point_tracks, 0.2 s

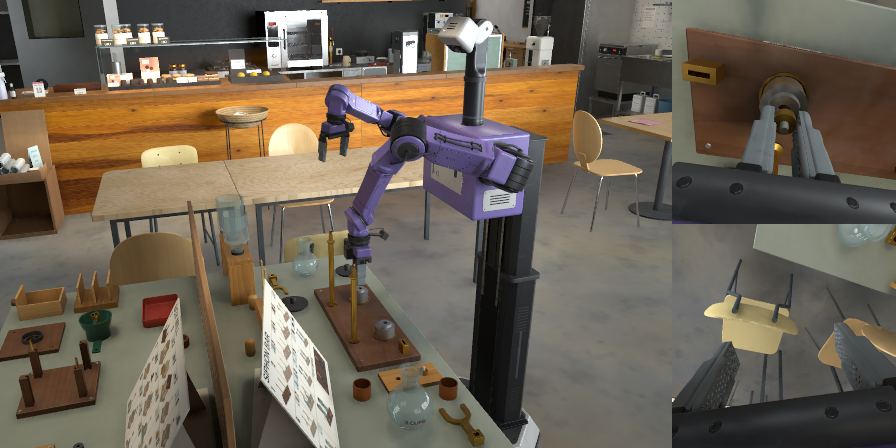R -11 -247 2116, -8 89 45, -72 26 -65, 94. L 73 172 1843, 2 93 36, 28 34 -90, 20. Base. Camera 917, -2 -93 -36
0: (334.6, 121.8, 2.062)
1: (343.0, 151.1, 2.153)
2: (320.2, 157.1, 2.079)
10: (358.1, 242.6, 1.800)
11: (360.5, 280.8, 1.825)
12: (356.5, 275.3, 1.862)
base: (0.000, 0.000, 0.000)

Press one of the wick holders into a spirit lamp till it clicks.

0: (334.6, 121.8, 2.062)
1: (343.1, 151.1, 2.153)
2: (320.2, 157.1, 2.079)
10: (357.8, 247.2, 1.806)
11: (359.0, 283.8, 1.840)
12: (357.0, 281.0, 1.858)
